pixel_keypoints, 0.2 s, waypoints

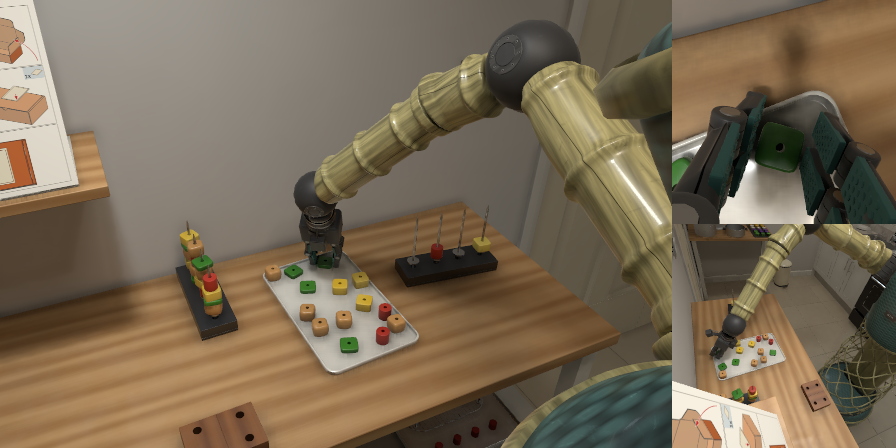R -23 66 1312, 6 52 85, 99 10 -13, 39. Base. Camera 814, 1 -83 -55

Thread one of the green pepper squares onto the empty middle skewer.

R484500500478541500500544500 B500500500
